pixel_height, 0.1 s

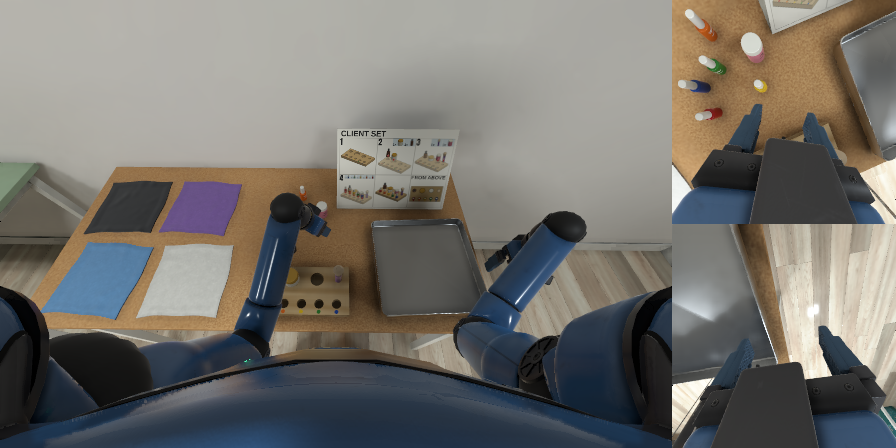R 512 710 295, 0 100 0, 100 0 0, 94. L -58 671 410, 23 91 35, 83 0 -56, 60. Base. Head 0 58. Camera 827, 0 85 53, 100 0 0

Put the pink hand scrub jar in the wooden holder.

R505265117 L318214155494505504500 B500500500 E500500
